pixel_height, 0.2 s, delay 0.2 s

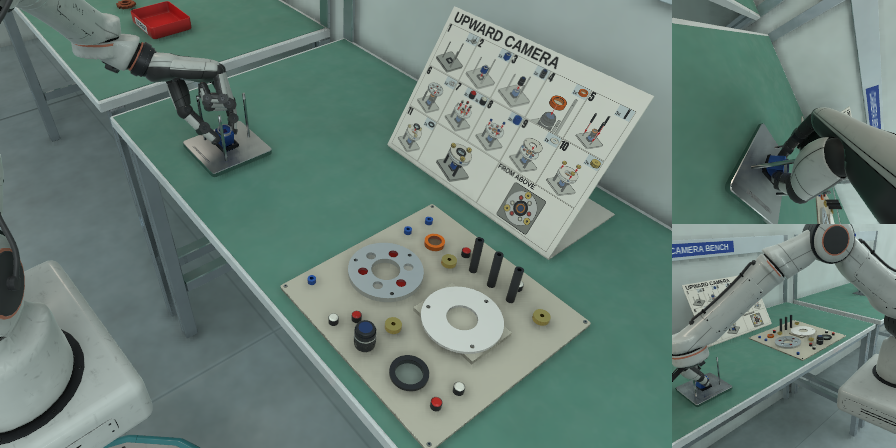R -235 680 1022, 40 85 -33, 79 -15 59, 10, tips 20 44 176, 24 87 178, 10 64 89, -15 61 79, -31 59 72. Camera 720, 0 68 73, 100 0 0

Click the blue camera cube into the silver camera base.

R221128045496500497490t507529490i504469487m500500500r500500500l501500500
